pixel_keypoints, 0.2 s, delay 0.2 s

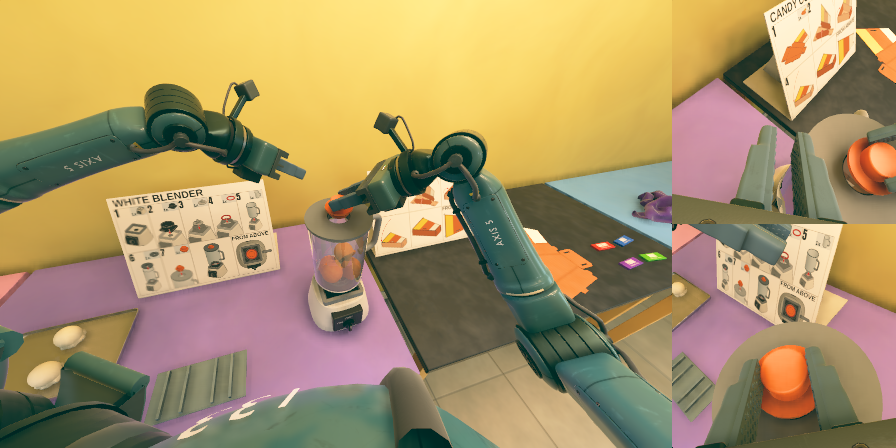R 9 -48 431, -74 21 63, 43 -58 69, 32. L -81 -106 451, 57 12 82, 71 43 -56, 13. Base. Head 15 40. Camera 609, 0 -77 -64

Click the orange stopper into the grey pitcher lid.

R560440517502473541506465489 B500500500
